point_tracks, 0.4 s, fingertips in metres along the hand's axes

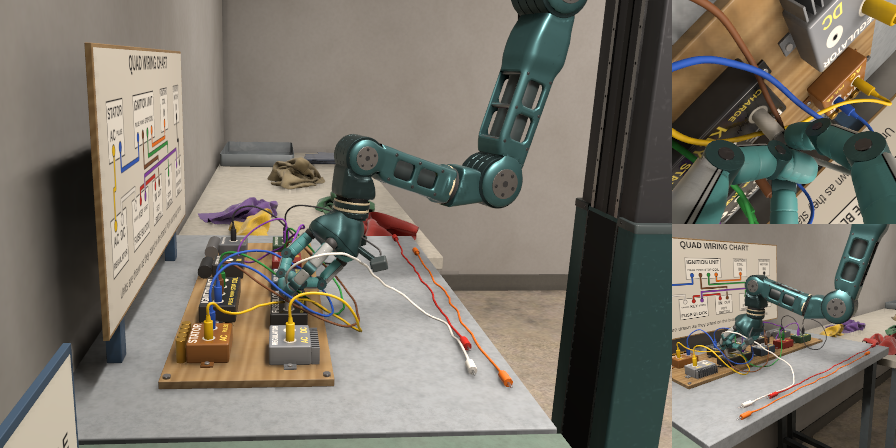R -74 104 1051, -65 73 -19, -57 -64 -51, 6, tips 0 15 131, 8 5 150, -7 4 150. Base. Camera 1310, 3 -97 -24
0: (337.7, 233.0, 1.075)
1: (293.7, 292.8, 1.058)
2: (284.0, 283.2, 1.045)
3 thumb: (0.000, 0.015, 0.131)
4 index: (0.008, 0.005, 0.150)
5 middle: (-0.007, 0.004, 0.150)
base: (0.000, 0.000, 0.000)

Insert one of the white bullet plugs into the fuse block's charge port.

0: (338.0, 232.7, 1.074)
1: (296.9, 295.3, 1.061)
2: (281.3, 280.0, 1.040)
3 thumb: (0.000, 0.014, 0.134)
4 index: (0.018, 0.011, 0.150)
5 middle: (-0.017, 0.010, 0.150)
